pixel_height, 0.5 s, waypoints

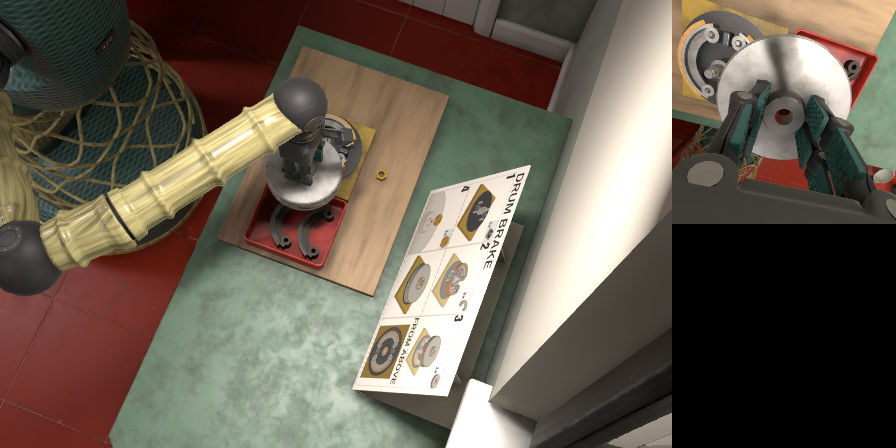R -45 1588 684, 0 100 0, -36 0 -93, 38. Camera 1766, 1 94 34, 100 -1 0

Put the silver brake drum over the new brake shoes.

R322119173500500500462
